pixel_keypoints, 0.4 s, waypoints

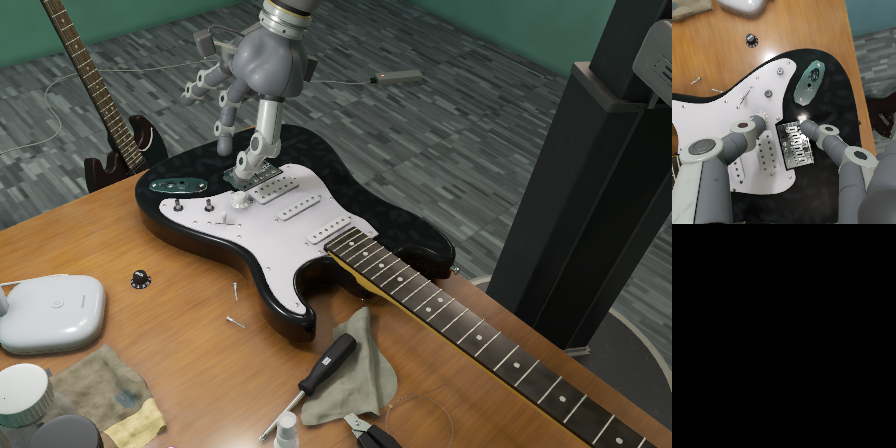R -136 -97 797, -40 80 45, -47 -60 65, 42, tips 0 -35 178, 30 124 157, 0 30 178, -30 125 157. Camera 1345, 8 -73 -68

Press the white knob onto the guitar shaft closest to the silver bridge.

R452212472428357477412325474t500502498i500500500m500500500r500500499
